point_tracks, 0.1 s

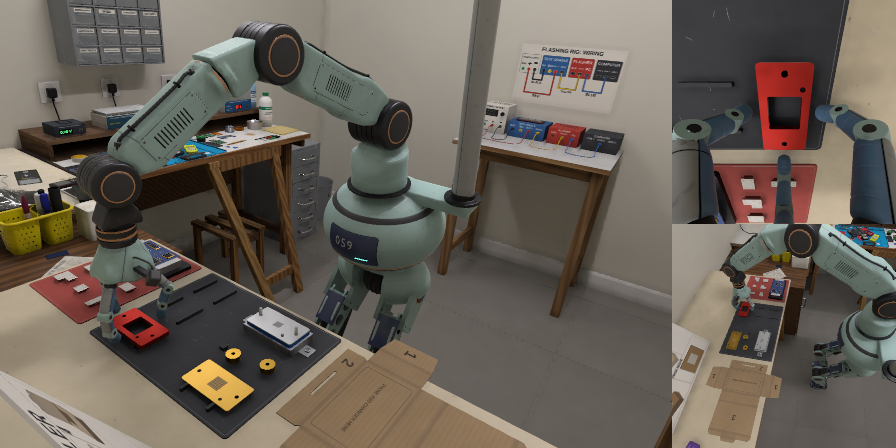R -359 163 790, -6 91 41, -91 12 -39, 81, tips 0 -49 147, 42 24 147, -42 24 147. Base. Camera 514, 6 -91 -41
0: (120.0, 255.6, 0.741)
1: (160.0, 310.6, 0.810)
2: (97.2, 321.9, 0.771)
3: (0.000, -0.049, 0.147)
4: (0.042, 0.024, 0.147)
5: (-0.042, 0.024, 0.147)
base: (0.000, 0.000, 0.000)

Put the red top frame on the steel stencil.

0: (120.5, 258.2, 0.743)
1: (160.6, 312.8, 0.812)
2: (97.5, 324.2, 0.773)
5: (-0.042, 0.025, 0.147)
